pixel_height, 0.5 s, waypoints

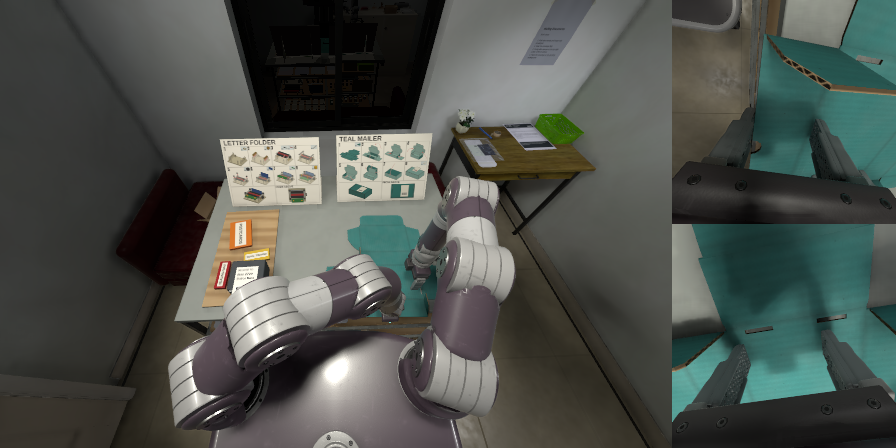R 288 851 400, 0 100 0, 2 0 -100, 79. L 178 854 282, 14 96 24, -2 -24 97, 61. Base. Camera 866, 0 80 61, 100 0 0

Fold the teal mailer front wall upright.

R411276009500500500501 L387298050492499500488 B500500500
